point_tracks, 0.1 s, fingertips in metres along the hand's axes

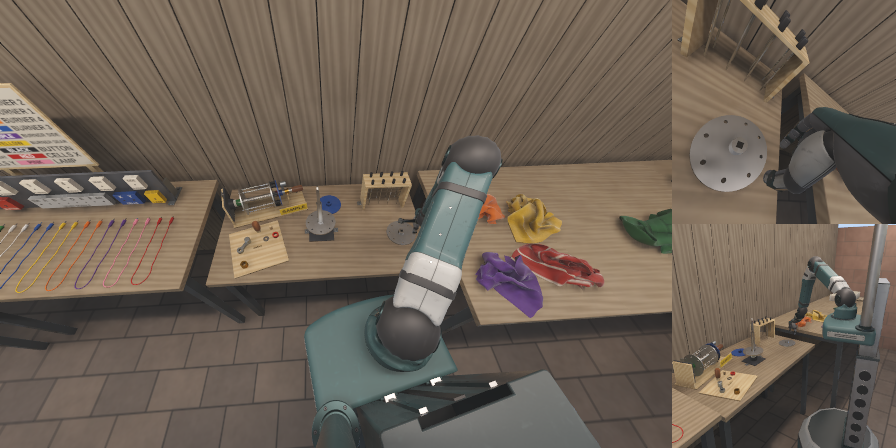R 358 13 1010, 6 60 80, 36 -76 55, 26, tips 15 19 124, 15 75 125, 7 43 74. Camera 926, 0 -58 -82
0: (421.1, 208.4, 0.915)
1: (413.6, 229.7, 0.998)
2: (415.3, 222.0, 1.023)
3 thumb: (0.015, 0.019, 0.124)
4 index: (0.015, 0.075, 0.125)
5 middle: (0.007, 0.043, 0.074)

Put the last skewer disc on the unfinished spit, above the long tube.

0: (420.0, 208.7, 0.919)
1: (412.9, 229.8, 1.002)
2: (414.5, 222.2, 1.027)
3 thumb: (0.015, 0.018, 0.124)
5 middle: (0.006, 0.044, 0.074)
